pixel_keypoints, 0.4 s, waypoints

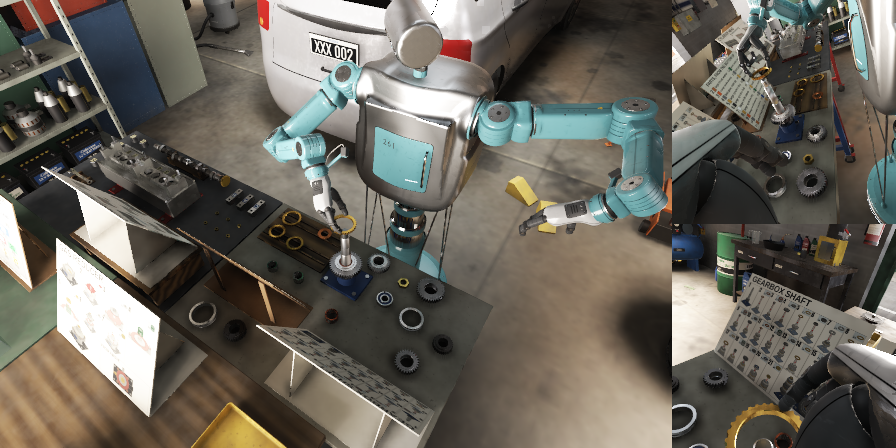R 15 -9 1120, 51 66 54, -25 72 -64, 36, tips 15 12 125, 15 80 125, 6 45 63. L 524 14 994, 6 46 89, 100 2 -8, 96, tips 15 9 124, 24 -101 126, 6 -103 126. Base. Camera 1105, -4 -67 -74

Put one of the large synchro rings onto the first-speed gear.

R486495575509527565505543576t501527495i502473494 L730471500732508500684506500t500500500i500499500m500500500
